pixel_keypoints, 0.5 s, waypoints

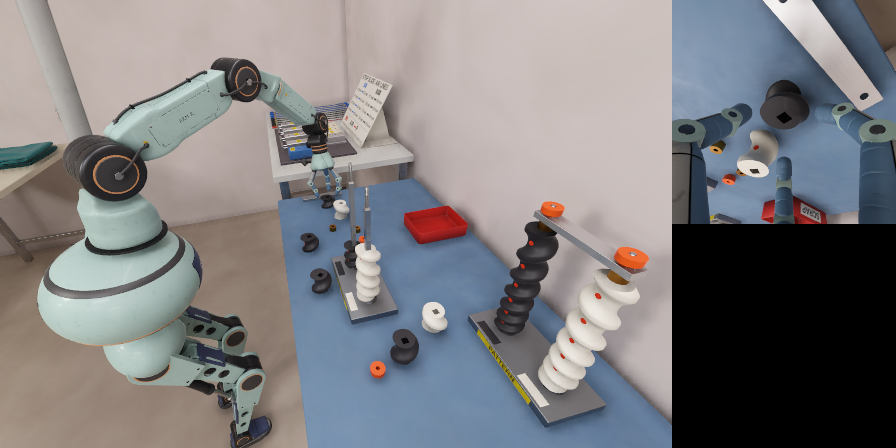R -33 -130 1187, 17 91 38, 89 -31 34, 71, tips 0 -44 147, 37 21 147, -38 22 147. Base. Camera 619, -7 -83 -56

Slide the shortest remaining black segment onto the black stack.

R486418520482466521500457517t500508500i494497500m505497500 B500500500
